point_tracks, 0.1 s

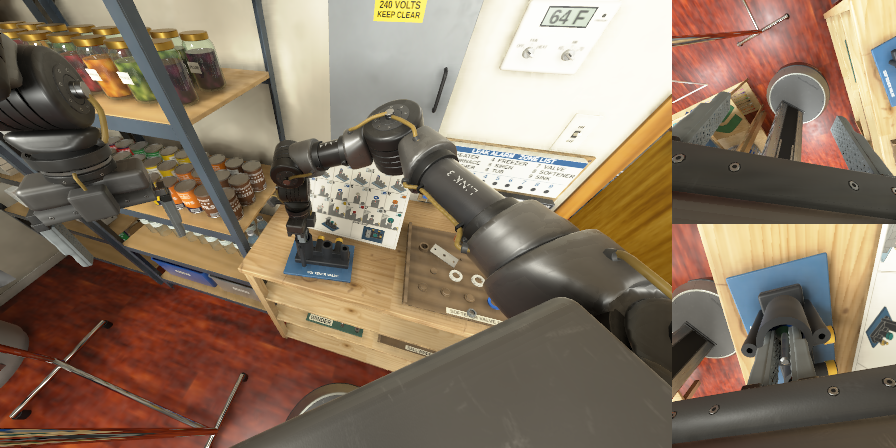R -105 47 723, 0 67 74, 15 -73 66, 13. L -316 27 353, -7 76 65, 82 -33 47, 110. Head -20 48. Camera 1525, 0 -67 -74
0: (298.0, 211.1, 0.633)
1: (301.2, 241.5, 0.712)
2: (303.7, 233.6, 0.733)
10: (83.8, 171.3, 0.275)
11: (181.4, 226.2, 0.383)
12: (78.5, 256.9, 0.322)
head: (-0.349, 0.838)

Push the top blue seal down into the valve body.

0: (299.3, 216.6, 0.651)
1: (302.3, 245.8, 0.729)
2: (304.7, 238.0, 0.751)
10: (86.0, 169.5, 0.279)
11: (182.0, 224.6, 0.387)
12: (80.3, 254.6, 0.326)
